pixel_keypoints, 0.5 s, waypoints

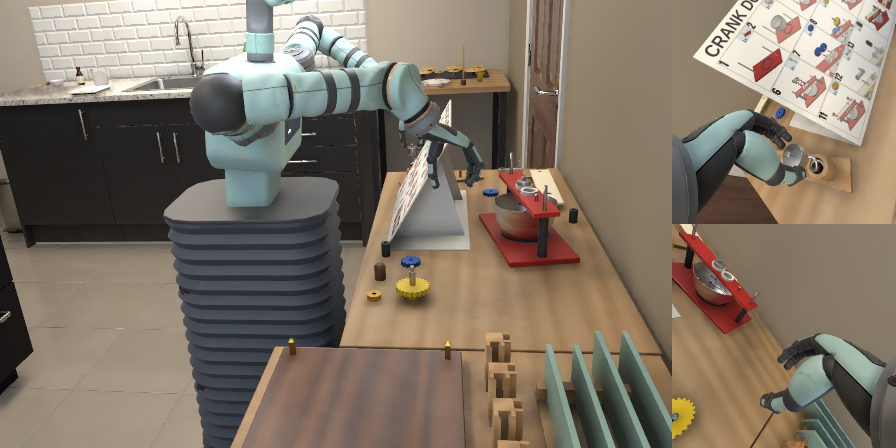R 206 -76 1120, 7 93 37, 100 -9 3, 46, tips 12 10 105, 20 68 106, 5 69 105. L 225 -232 1866, 7 93 36, -79 -17 59, 37, tips 13 -14 105, 20 -63 105, 5 -63 105. Base. Camera 605, -7 -93 -36

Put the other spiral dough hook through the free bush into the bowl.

R614334500594437500634432500t500500500i500500500m500499500 L574322501571382497579383505t500493500i500509500m500510500 B500500500
